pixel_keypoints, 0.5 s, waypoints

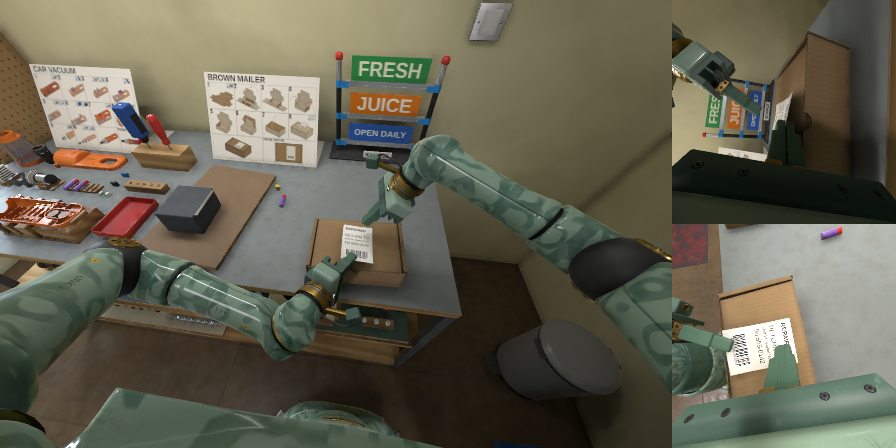R 78 -10 572, -49 53 69, 8 -76 64, 0. L 33 81 537, 55 -45 71, -15 78 61, 0. Base. Head 8 50. Camera 1336, 0 -64 -77

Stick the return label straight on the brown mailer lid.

R552462550522509544522500543 L483603500513554496514549504
